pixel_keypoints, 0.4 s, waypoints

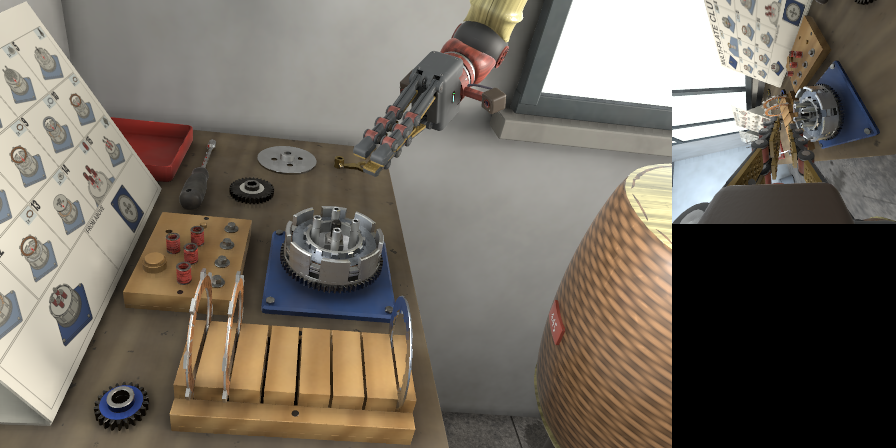R 52 -86 662, -59 66 -45, 11 63 77, 13. Base. Camera 1256, 12 -83 -55

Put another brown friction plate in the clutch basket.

R585317495538382493538411494 B500500500
